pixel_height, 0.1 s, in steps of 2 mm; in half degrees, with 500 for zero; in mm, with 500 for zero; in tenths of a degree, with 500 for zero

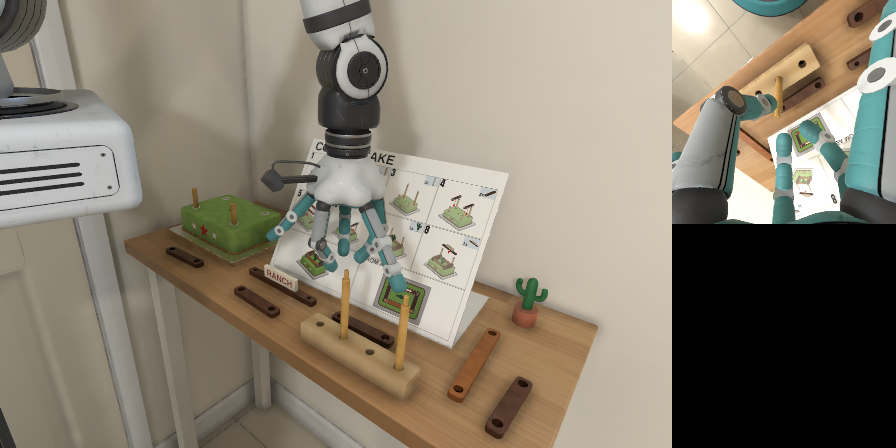R 18 266 513, 0 100 1, 62 0 78, 34, tips 0 -25 147, 108 -35 133, 14 20 146, -14 20 146, -112 -37 129. Base. Camera 1257, 1 39 92, 100 -3 0

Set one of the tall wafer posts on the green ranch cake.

R347259493499500499501t500500499i504499496m501500500r500500500l499500500 B500500500
